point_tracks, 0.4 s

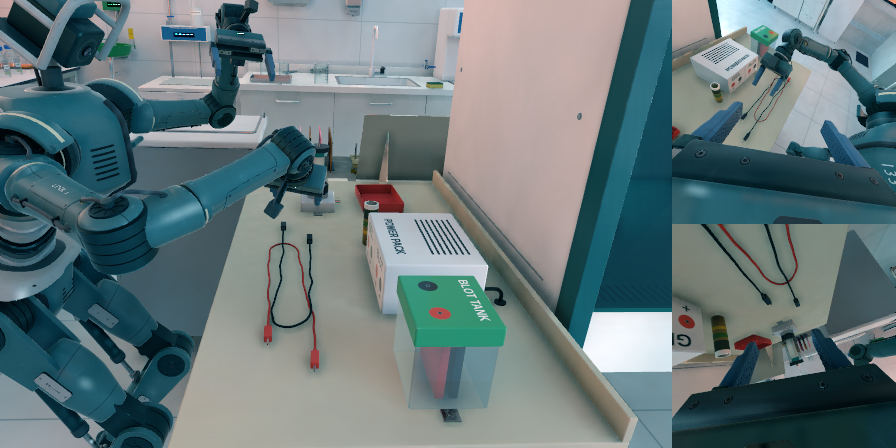R -79 -58 1020, -3 30 95, -98 -19 2, 74. L -202 -340 1123, 24 81 -54, -92 2 -39, 110. Base. Camera 1344, 4 -92 -39
0: (293.5, 170.6, 0.905)
1: (319.0, 198.6, 1.019)
2: (273.4, 190.0, 1.021)
10: (237.2, 38.2, 1.188)
11: (214.9, 67.9, 1.098)
12: (272.7, 73.7, 1.148)
base: (0.000, 0.000, 0.000)

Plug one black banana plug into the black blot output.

0: (306.2, 175.6, 0.971)
1: (318.2, 210.2, 1.075)
2: (292.1, 209.1, 1.072)
10: (237.2, 38.2, 1.188)
11: (215.0, 67.9, 1.098)
12: (272.7, 73.7, 1.149)
